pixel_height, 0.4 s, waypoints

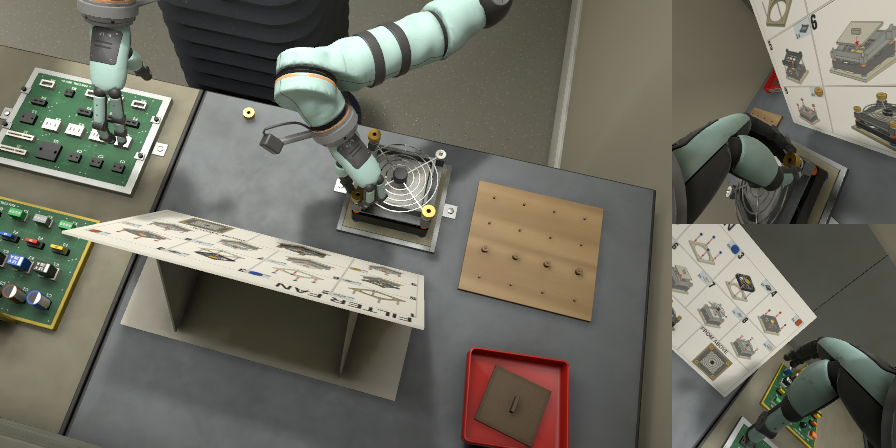R -263 689 460, 0 100 0, -25 0 -97, 81, tips 13 -10 103, 18 89 104, 3 90 105. L 29 837 406, 0 100 0, -78 0 62, 13, tips 12 -26 105, 20 -53 106, 5 -52 105. Base. Camera 933, 0 92 39, 100 0 0

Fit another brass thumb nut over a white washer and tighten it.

R131104245 L357192096500575500487t500494498i499505499m500503499 B500500500
